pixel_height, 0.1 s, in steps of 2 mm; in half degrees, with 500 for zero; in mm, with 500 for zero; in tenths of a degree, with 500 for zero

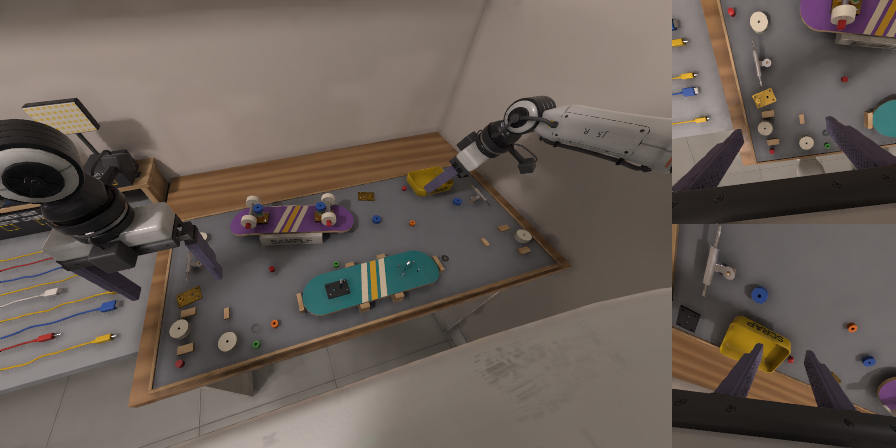R 287 463 515, -27 91 31, -76 -1 -65, 65. L -284 401 186, 0 100 0, 96 0 28, 128. Base. Camera 1349, 0 79 62, 100 0 0

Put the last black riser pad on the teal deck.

R445173441506517504500 L175280474 B500500500
